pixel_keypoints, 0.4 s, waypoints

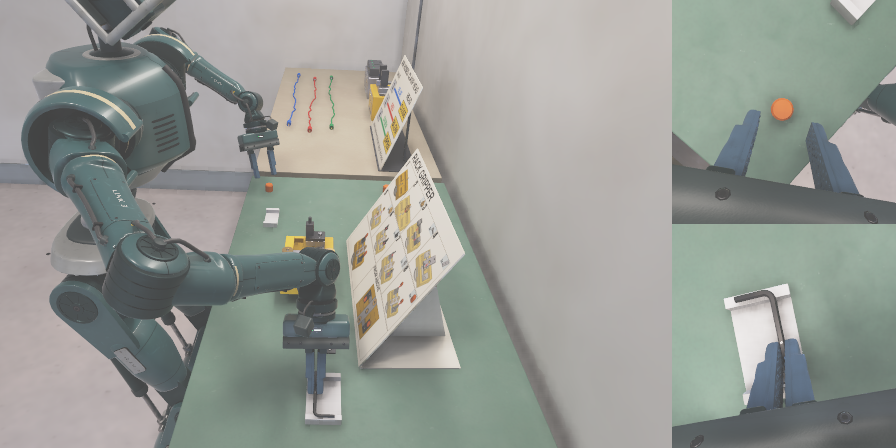R -35 278 846, -2 99 11, -100 -2 -3, 4. L -212 -154 1471, 18 97 18, -85 24 -46, 43. Base. Camera 705, 5 -85 -53

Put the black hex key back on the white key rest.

R480638500490739500468738500 L425380505429441511436439498 B500500500
